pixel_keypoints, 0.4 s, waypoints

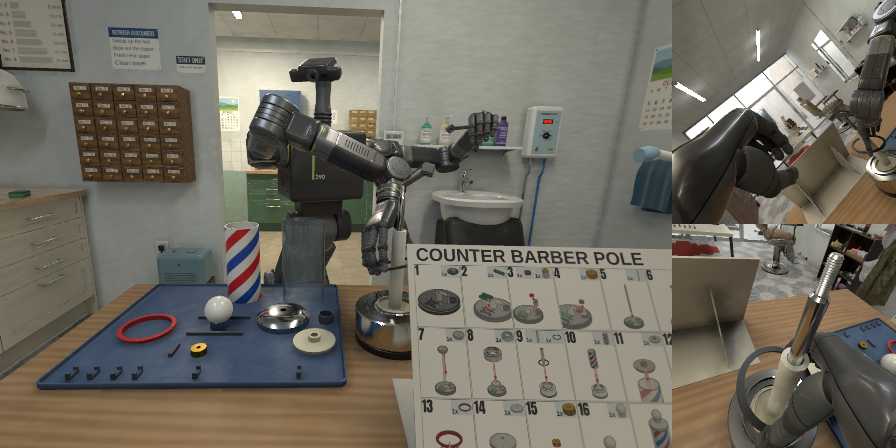R 131 78 681, 28 95 -11, -68 12 -72, 96, tips 15 -15 121, 22 110 122, 4 109 124, -13 106 122, -27 101 104. L 388 -224 911, -25 83 -49, 34 55 76, 16, tips 15 -31 124, 21 -62 125, 4 -62 126, -12 -62 122, -28 -65 109. Base. Camera 397, 2 -98 -22

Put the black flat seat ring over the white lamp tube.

R543505516573576513545596521t500503501i499496502m500497500r500500500l500501499 L639336500637386500637372500i500499500m500500500r500500500l500500500 B500500500
